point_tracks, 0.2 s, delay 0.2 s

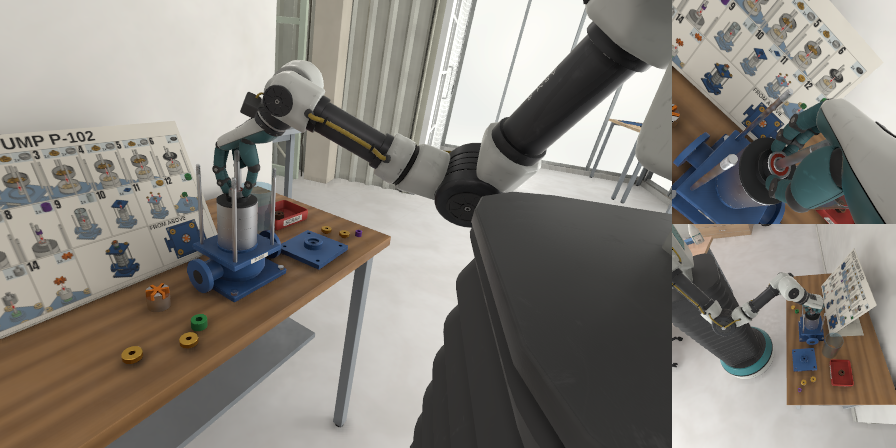R -187 -69 691, -13 90 41, -91 -27 31, 23, tips 14 26 124, 24 64 125, 6 64 125, -10 43 55, -22 42 51. Base. Camera 435, 10 -90 -42
0: (236.7, 121.6, 0.642)
1: (245.0, 189.3, 0.684)
2: (226.1, 183.7, 0.698)
3: (0.014, 0.026, 0.124)
4: (0.024, 0.064, 0.125)
5: (0.006, 0.064, 0.125)
6: (-0.010, 0.043, 0.055)
7: (-0.022, 0.042, 0.051)
base: (0.000, 0.000, 0.000)

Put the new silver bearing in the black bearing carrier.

0: (237.1, 117.6, 0.639)
1: (250.2, 187.3, 0.678)
2: (221.8, 179.0, 0.698)
3: (0.014, 0.016, 0.124)
4: (0.024, 0.077, 0.126)
5: (0.006, 0.077, 0.125)
6: (-0.010, 0.041, 0.058)
7: (-0.021, 0.040, 0.053)
